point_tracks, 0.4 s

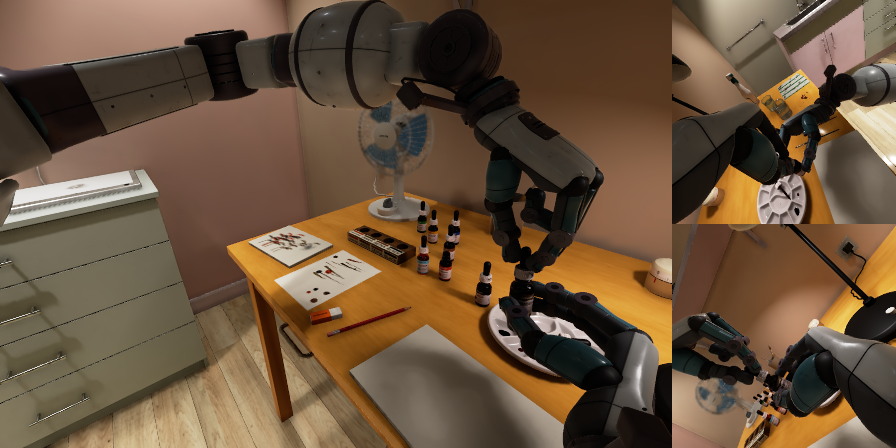R 241 101 389, -25 -37 89, 97 -17 20, 18, tips 21 37 153, 34 75 154, 10 76 154. L 227 34 374, 8 91 40, -64 -26 72, 0, tips 23 -46 153, 24 -72 155, 9 -55 79. Base. Camera 410, -7 -91 -40
0: (633.6, 383.1, 0.282)
1: (514.4, 306.7, 0.386)
2: (540.3, 300.0, 0.393)
3: (0.021, 0.037, 0.153)
4: (0.034, 0.075, 0.154)
5: (0.010, 0.076, 0.154)
10: (542.9, 150.7, 0.326)
11: (514.8, 248.2, 0.381)
12: (532.7, 253.7, 0.367)
13: (0.023, -0.046, 0.153)
14: (0.024, -0.072, 0.155)
15: (0.009, -0.055, 0.079)
base: (0.000, 0.000, 0.000)

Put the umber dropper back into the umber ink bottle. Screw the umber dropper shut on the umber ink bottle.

0: (634.0, 383.2, 0.282)
1: (519.8, 305.4, 0.387)
2: (535.4, 301.3, 0.392)
3: (0.025, 0.070, 0.141)
4: (0.031, 0.059, 0.149)
5: (0.008, 0.060, 0.147)
10: (543.9, 153.0, 0.328)
11: (519.9, 248.7, 0.385)
12: (529.8, 256.7, 0.367)
13: (0.021, -0.052, 0.151)
14: (0.025, -0.066, 0.152)
